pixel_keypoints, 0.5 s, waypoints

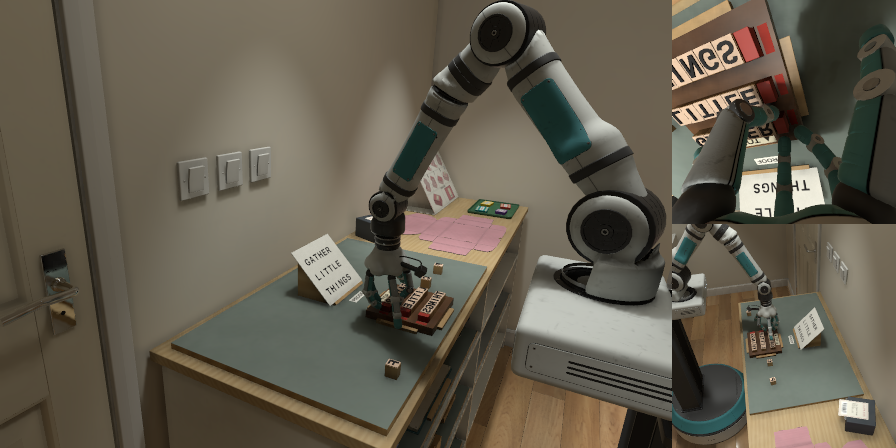R 123 189 1103, 2 93 37, -98 -5 18, 31, tips 0 -24 147, 106 -34 134, 12 17 146, -14 21 147, -105 -35 136. Base. Camera 566, 3 -95 -30

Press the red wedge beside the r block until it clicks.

R550542497561609496538606498t500500500i506498495m501502501r500499499l493498493 B500499500
